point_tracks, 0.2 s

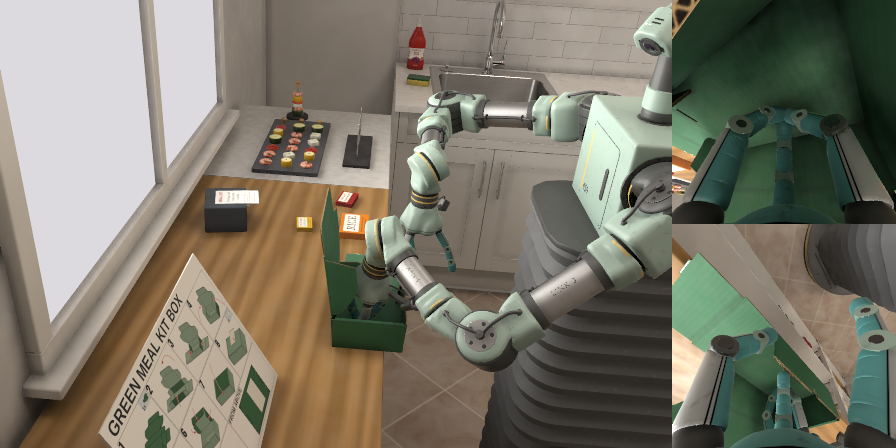R 185 86 1540, -6 88 47, 33 46 -82, 90, tips 0 -17 147, 71 41 147, -53 30 147. L 55 201 1442, -17 73 66, -12 65 -75, 1, tips 0 8 146, 7 -2 147, -9 -5 147. Base. Camera 1765, 5 -88 -48
0: (421.4, 214.1, 1.483)
1: (405.3, 248.4, 1.586)
2: (425.9, 272.9, 1.495)
3: (0.000, -0.017, 0.147)
4: (0.071, 0.041, 0.147)
5: (-0.053, 0.030, 0.147)
10: (372.0, 278.5, 1.363)
11: (360.2, 319.9, 1.434)
12: (361.1, 312.5, 1.450)
13: (0.000, 0.008, 0.146)
14: (0.007, -0.002, 0.147)
15: (-0.009, -0.005, 0.147)
base: (0.000, 0.000, 0.000)

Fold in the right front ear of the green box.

0: (422.2, 197.1, 1.540)
1: (405.1, 234.9, 1.632)
2: (424.8, 254.3, 1.540)
5: (-0.050, 0.031, 0.146)
10: (371.3, 286.7, 1.372)
11: (359.6, 330.5, 1.437)
12: (361.1, 317.9, 1.464)
13: (0.000, 0.022, 0.152)
14: (0.015, 0.004, 0.149)
